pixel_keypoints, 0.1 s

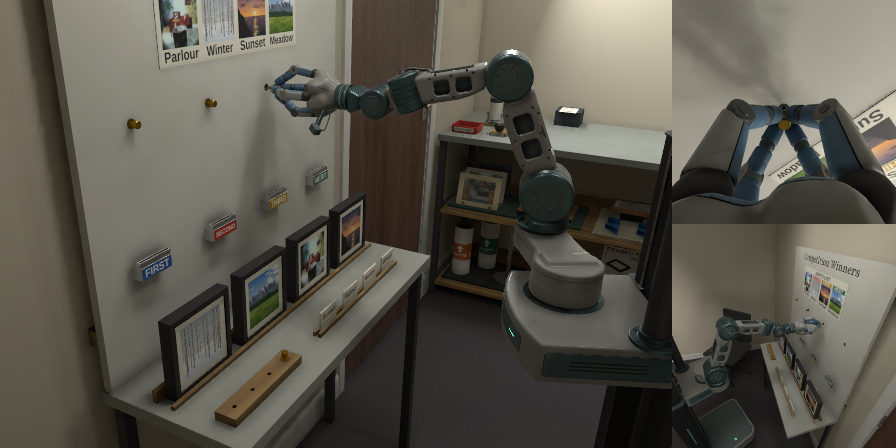R -132 -328 1517, -88 -20 43, 2 -92 -39, 11, tips 0 -15 157, 16 0 157, 0 15 157, -14 0 158. Camera 809, 1 -92 -38

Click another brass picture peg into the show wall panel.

R486306501444304500444291503t500505498i491500496m500492496r509500496
